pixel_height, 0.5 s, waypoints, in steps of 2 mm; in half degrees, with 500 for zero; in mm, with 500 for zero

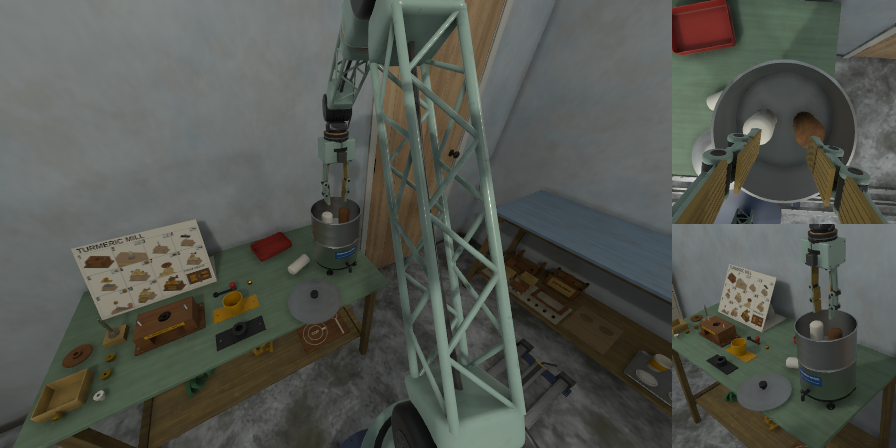R 0 465 835, 0 100 -1, 92 1 40, 62. Camera 1588, 0 59 81, 100 0 0

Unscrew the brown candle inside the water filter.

R343203539501504499500
